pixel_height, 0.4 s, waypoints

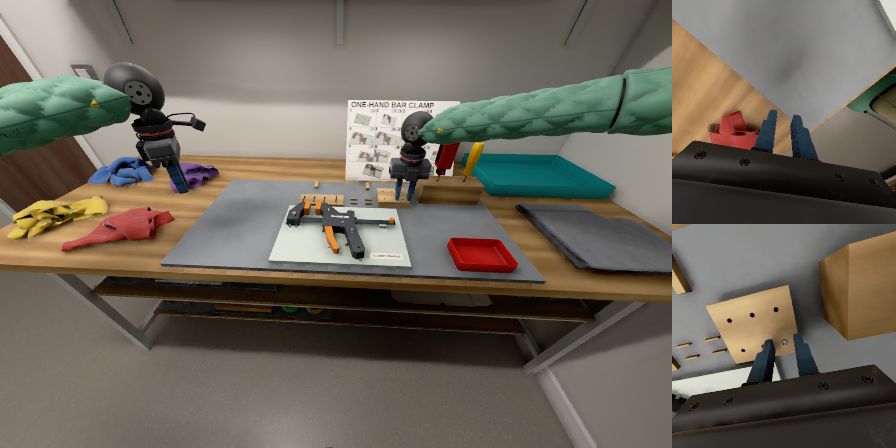R 219 388 623, 0 100 0, 100 0 -6, 27. L -386 280 499, 0 100 0, 45 0 -89, 21. Base. Head 3 38. Camera 436, 0 63 78, 100 0 0

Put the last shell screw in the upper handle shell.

R402195048500500500473 L181185155500500500500 B500500500
